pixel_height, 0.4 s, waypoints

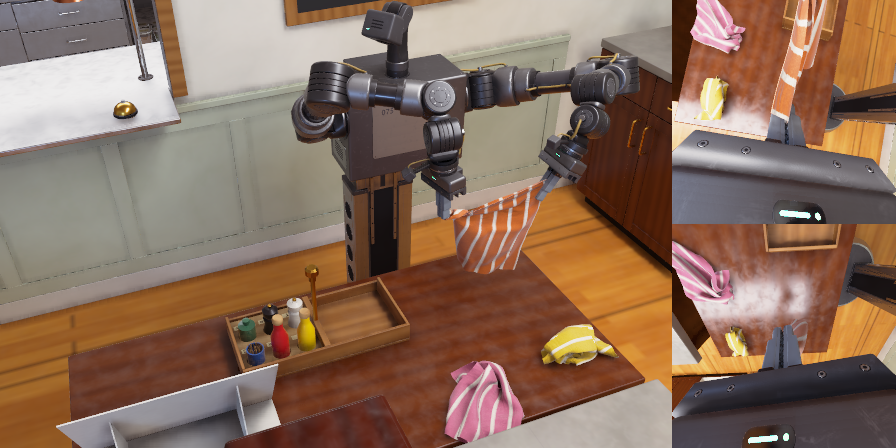R 213 929 1360, 6 100 4, -50 -1 87, 3. L 460 944 1444, -51 84 -17, -33 0 94, 2. Base. Camera 1272, -3 57 82, 100 4 0

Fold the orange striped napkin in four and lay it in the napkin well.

R444213336501522498501 L541189337503501492501 B500500500
